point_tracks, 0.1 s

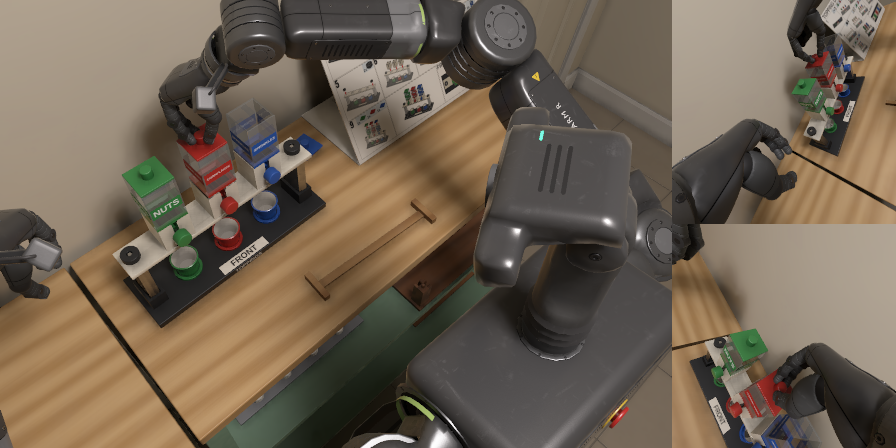R -198 -130 826, 1 56 83, -95 -26 18, 9, tips 15 34 124, 24 57 125, 7 59 125, -10 43 56, -22 42 51. L -349 61 681, 1 57 82, 12 82 -56, 25, tips 15 -27 124, 24 -67 126, 6 -67 125, -10 -40 66, -21 -39 60. Base. Camera 905, -1 -56 -83
0: (179.2, 68.3, 0.727)
1: (207.6, 135.6, 0.823)
2: (189.8, 131.1, 0.829)
3: (0.015, 0.034, 0.124)
4: (0.024, 0.057, 0.125)
5: (0.007, 0.059, 0.125)
6: (-0.010, 0.043, 0.056)
7: (-0.022, 0.042, 0.051)
10: (-8.3, 216.2, 0.582)
11: (39.6, 290.4, 0.669)
12: (45.8, 258.0, 0.694)
13: (0.015, -0.027, 0.124)
14: (0.024, -0.067, 0.126)
15: (0.006, -0.067, 0.125)
16: (-0.010, -0.040, 0.066)
17: (-0.021, -0.039, 0.060)
base: (0.000, 0.000, 0.000)

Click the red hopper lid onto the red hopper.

0: (179.9, 70.2, 0.730)
1: (207.4, 136.8, 0.827)
2: (191.2, 132.7, 0.832)
3: (0.015, 0.033, 0.124)
4: (0.024, 0.058, 0.125)
5: (0.007, 0.060, 0.125)
7: (-0.021, 0.041, 0.052)
10: (-8.1, 216.3, 0.583)
11: (39.7, 290.4, 0.669)
12: (46.0, 258.1, 0.694)
16: (-0.010, -0.041, 0.066)
